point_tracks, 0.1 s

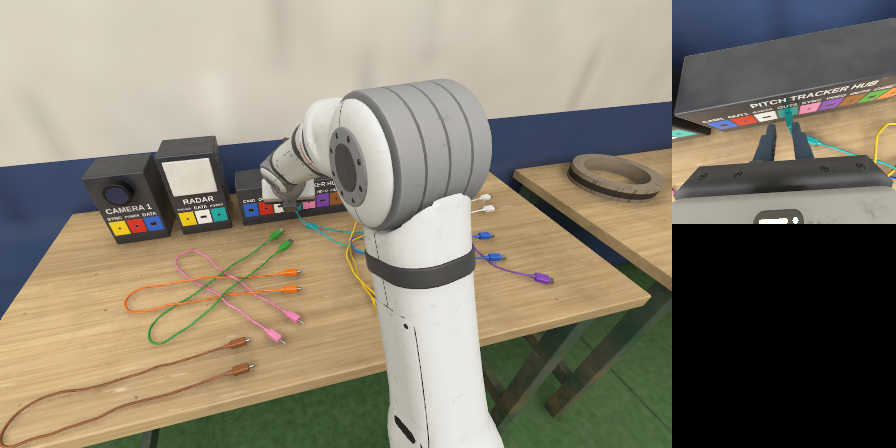R -112 -54 797, -9 21 97, 99 -8 11, 22. Base. Head -12 38. Camera 530, 0 -79 -61
0: (287.3, 185.8, 0.680)
1: (281.7, 201.9, 0.795)
2: (298.5, 200.7, 0.799)
base: (0.000, 0.000, 0.000)
head: (-0.202, 0.659)

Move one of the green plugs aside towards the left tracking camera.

0: (270.1, 189.7, 0.665)
1: (273.3, 203.5, 0.785)
2: (292.5, 204.6, 0.781)
head: (-0.201, 0.659)
